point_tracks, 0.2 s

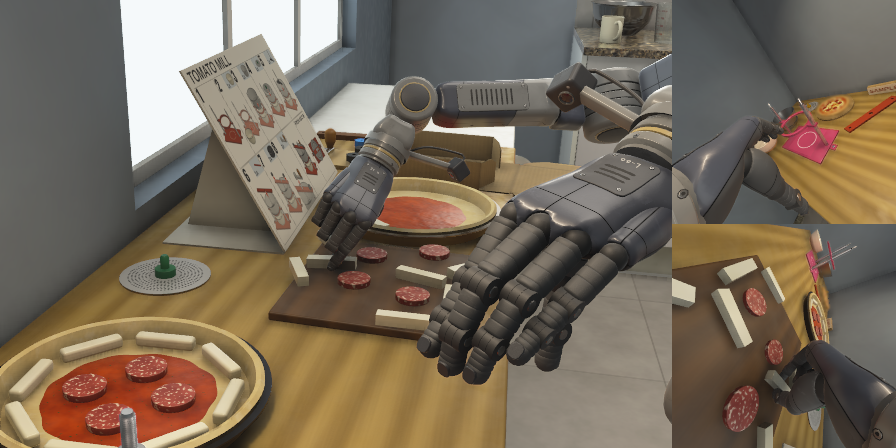R 1 46 1121, -44 80 41, -22 34 -91, 4, tips 15 33 125, 16 60 126, 7 44 73, -10 40 65, -22 39 59. L 98 74 486, -38 91 15, 68 17 71, 96, tips 15 12 123, 21 -106 124, 4 -106 125, -13 -107 122, -28 -104 102. Base. Camera 1322, 2 -94 -35
0: (376.1, 185.2, 1.073)
1: (337.4, 253.3, 1.132)
2: (333.5, 259.9, 1.110)
3: (0.015, 0.033, 0.125)
4: (0.016, 0.060, 0.126)
5: (0.007, 0.044, 0.073)
6: (-0.010, 0.040, 0.065)
7: (-0.022, 0.039, 0.059)
10: (585.7, 161.6, 0.468)
11: (547.7, 352.5, 0.528)
12: (442.4, 341.3, 0.445)
13: (0.015, 0.012, 0.123)
14: (0.021, -0.106, 0.124)
15: (0.004, -0.106, 0.125)
16: (-0.013, -0.107, 0.122)
17: (-0.028, -0.104, 0.102)
base: (0.000, 0.000, 0.000)

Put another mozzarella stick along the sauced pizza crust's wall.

0: (381.2, 161.8, 1.071)
1: (341.6, 232.1, 1.128)
2: (338.5, 237.1, 1.109)
3: (0.015, 0.035, 0.124)
4: (0.016, 0.056, 0.125)
5: (0.007, 0.044, 0.072)
7: (-0.021, 0.039, 0.059)
10: (585.6, 161.4, 0.468)
11: (547.6, 352.3, 0.528)
12: (442.3, 341.1, 0.445)
